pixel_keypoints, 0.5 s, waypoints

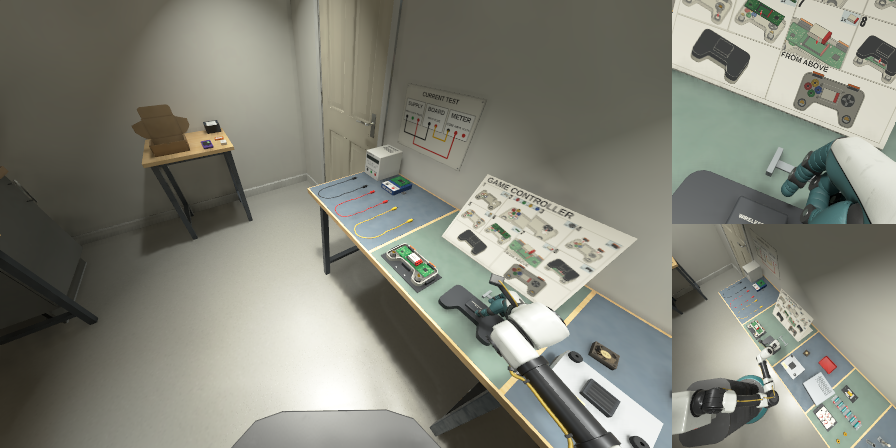R 451 249 672, -22 47 85, 84 -36 41, 36, tips 15 12 124, 15 82 125, 7 44 74, -10 40 66, -21 40 59. Base. Camera 691, 0 -76 -65

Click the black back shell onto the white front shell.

R674610544634629535645613539t500500500i500500500m500500500r500500500l500500500 B500500500
